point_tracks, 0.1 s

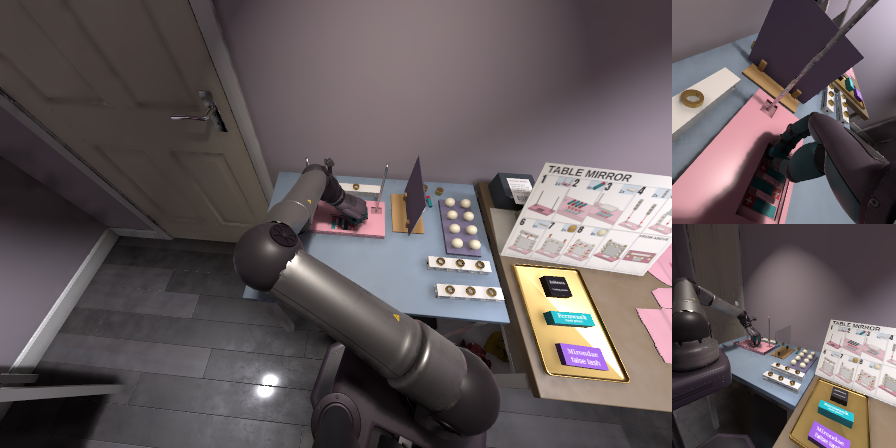R 59 -19 838, 0 53 85, 100 7 -5, 9, tips 16 34 125, 24 58 125, 7 58 126, -10 42 56, -22 41 51. Base. Camera 746, 0 -53 -85
0: (354.5, 195.6, 0.736)
1: (348.1, 217.3, 0.839)
2: (356.4, 217.8, 0.837)
3: (0.016, 0.034, 0.125)
4: (0.024, 0.058, 0.125)
5: (0.007, 0.058, 0.126)
6: (-0.010, 0.042, 0.056)
7: (-0.022, 0.041, 0.051)
base: (0.000, 0.000, 0.000)

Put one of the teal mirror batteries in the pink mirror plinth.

0: (354.6, 196.5, 0.740)
1: (349.4, 218.0, 0.842)
2: (355.2, 218.4, 0.841)
3: (0.016, 0.049, 0.120)
4: (0.023, 0.051, 0.122)
5: (0.005, 0.050, 0.122)
6: (-0.010, 0.043, 0.056)
7: (-0.021, 0.041, 0.051)
